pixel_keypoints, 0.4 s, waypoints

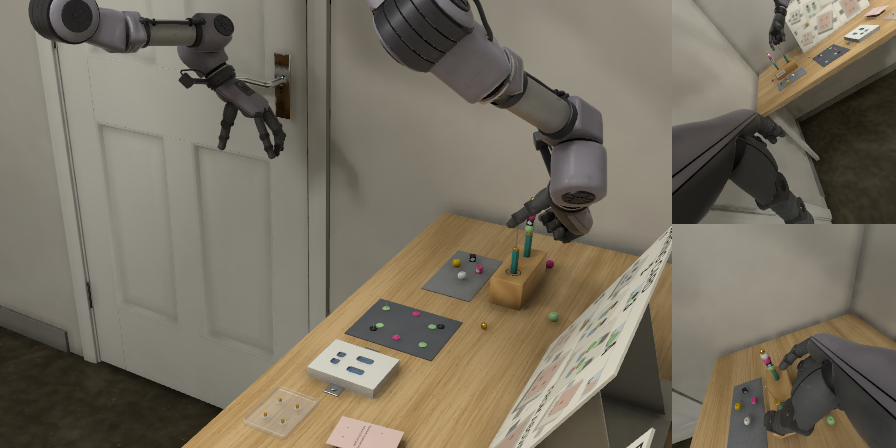R 313 -4 1301, -50 41 77, 83 -2 55, 38, tips 15 12 124, 24 87 126, 5 44 74, -11 40 66, -27 37 60. L -181 -156 1656, -1 91 42, -94 -15 31, 96, tips 15 12 123, 26 -105 124, 5 -106 125, -16 -106 122, -40 -102 103. Base. Camera 699, 1 -91 -42

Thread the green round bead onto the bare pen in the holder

R754453488703527489721524477t500514500i498482500m500500499r500500500l500500500 L409300500386380500437390500 B500500500
